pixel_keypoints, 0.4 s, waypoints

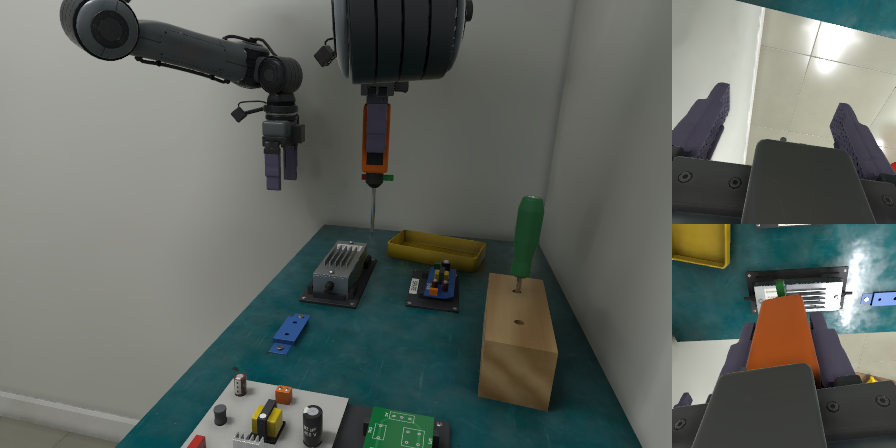R 65 -131 737, -1 96 29, -11 29 -95, 46. L -113 -95 971, -2 95 30, -22 29 -93, 94. Base. Camera 326, 2 -95 -30

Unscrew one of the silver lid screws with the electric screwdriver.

R521271577520376566519383584 L445345500437440500454424500 B500500500
